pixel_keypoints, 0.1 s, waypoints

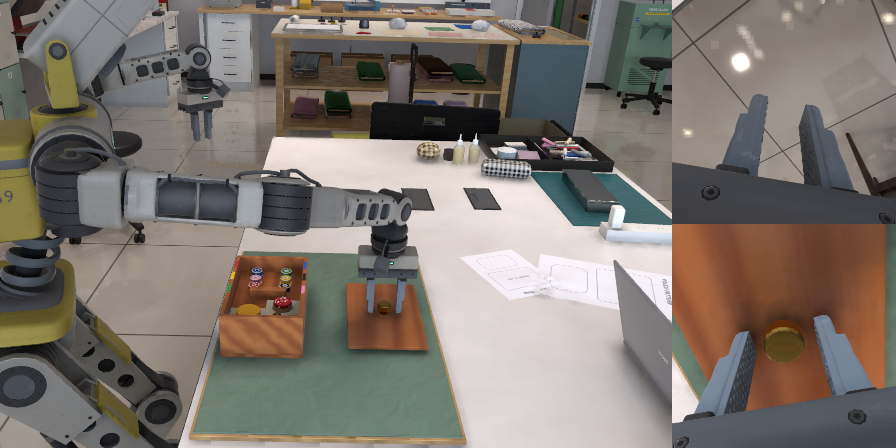R 95 160 1244, -3 91 41, -100 -2 -2, 44. L -361 -240 1709, -3 91 41, -72 27 -65, 25. Base. Camera 693, 3 -91 -41

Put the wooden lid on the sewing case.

R551538500557619500537619500 L364301500359369500374364500 B500500500
